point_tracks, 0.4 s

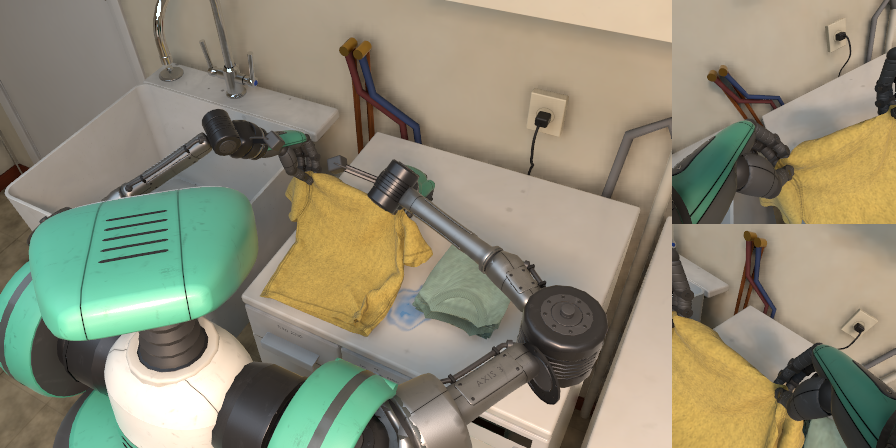R 107 -28 1212, -5 57 82, 44 -73 53, 0, tips 16 46 122, 22 58 127, 5 55 126, -13 49 122, -28 51 109. L -51 -89 1287, 39 71 59, -55 69 -46, 0, tips 16 -44 122, 22 -57 125, 4 -54 124, -12 -51 122, -28 -54 109. Base. Camera 1831, -9 -69 -71
0: (402.8, 165.8, 1.114)
1: (391.8, 211.7, 1.207)
2: (396.1, 203.8, 1.218)
3: (0.016, 0.046, 0.122)
4: (0.022, 0.058, 0.127)
5: (0.005, 0.055, 0.126)
6: (-0.013, 0.049, 0.122)
7: (-0.028, 0.051, 0.109)
10: (281.6, 128.0, 1.216)
11: (305.7, 180.5, 1.282)
12: (311.6, 173.6, 1.292)
13: (0.016, -0.044, 0.122)
14: (0.022, -0.057, 0.125)
15: (0.004, -0.054, 0.124)
16: (-0.012, -0.051, 0.122)
17: (-0.028, -0.054, 0.109)
base: (0.000, 0.000, 0.000)

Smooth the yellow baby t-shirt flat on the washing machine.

0: (411.2, 161.1, 1.157)
1: (401.5, 207.5, 1.248)
2: (405.7, 200.2, 1.259)
3: (0.019, 0.072, 0.108)
4: (0.020, 0.037, 0.117)
5: (0.005, 0.045, 0.121)
10: (296.9, 125.5, 1.260)
11: (319.0, 177.1, 1.325)
12: (324.6, 170.6, 1.334)
13: (0.019, -0.069, 0.108)
14: (0.020, -0.040, 0.118)
15: (0.004, -0.049, 0.121)
16: (-0.013, -0.052, 0.122)
